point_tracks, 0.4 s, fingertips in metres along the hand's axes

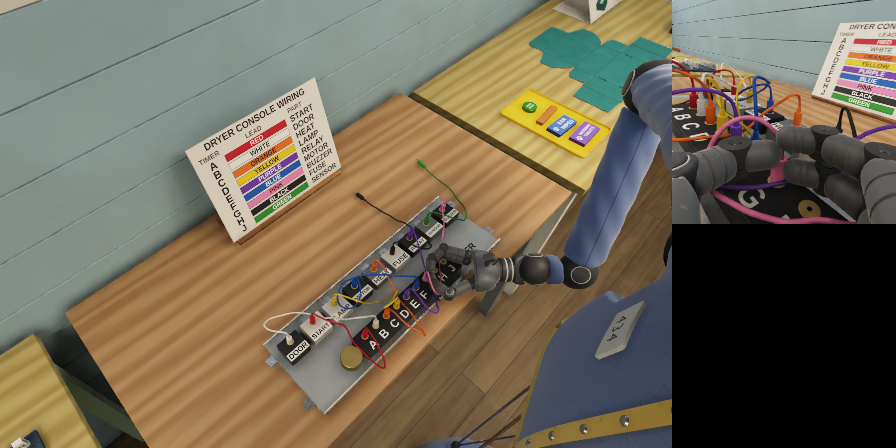R 229 120 1113, -99 3 10, 2 -84 54, 0, tips 0 -13 159, 15 3 158, -15 10 161. Base. Camera 1031, -2 -60 -80
0: (474.1, 269.5, 1.101)
1: (425.7, 274.2, 1.108)
2: (425.0, 267.1, 1.119)
3 thumb: (0.000, -0.013, 0.159)
4 index: (0.015, 0.003, 0.158)
5 middle: (-0.015, 0.010, 0.161)
base: (0.000, 0.000, 0.000)

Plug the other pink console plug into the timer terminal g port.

0: (473.8, 270.2, 1.104)
1: (425.6, 275.1, 1.111)
2: (424.9, 268.0, 1.122)
3 thumb: (0.000, -0.007, 0.155)
4 index: (0.015, 0.005, 0.157)
5 middle: (-0.015, 0.004, 0.157)
